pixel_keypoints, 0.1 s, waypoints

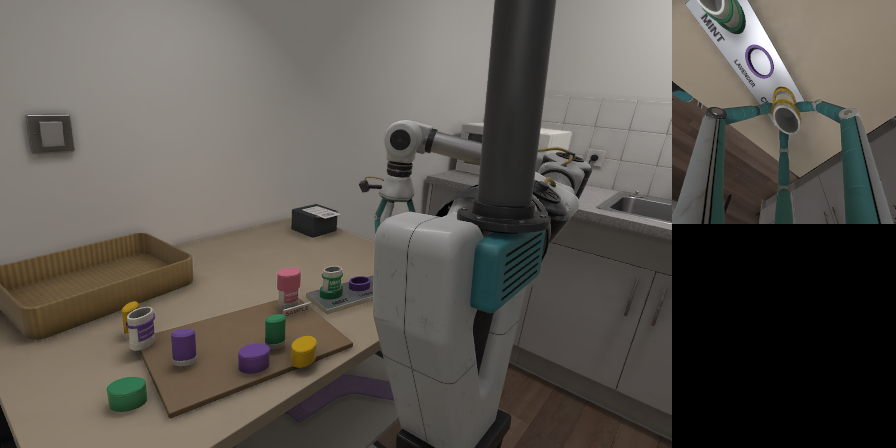R 138 71 1074, -7 94 34, 45 -28 85, 33, tips 0 -23 199, 21 12 199, -19 11 199. Camera 497, 6 -95 -32

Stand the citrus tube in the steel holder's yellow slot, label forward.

R556479503550549509554541497t501506498i488493496m508497497
